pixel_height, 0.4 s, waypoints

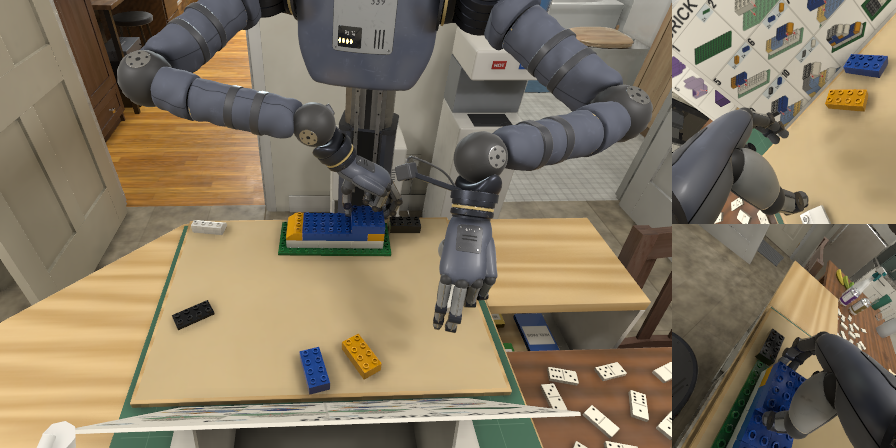R 73 541 681, 0 100 0, 100 0 0, 57, tips 14 9 124, 23 81 125, 6 82 124, -10 42 56, -22 42 51. L 176 521 436, 1 100 0, 20 -1 98, 71, tips 15 -4 124, 24 -89 126, 6 -90 125, -10 -40 66, -22 -39 60. Base. Camera 618, 1 65 76, 100 -2 0

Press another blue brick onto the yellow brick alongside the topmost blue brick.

R367210074500500500485t501512500i500495500m500495500r500500500l500500500 L438302095500493500499t500500500i500500500m500500500r500500499l500500500 B500500500
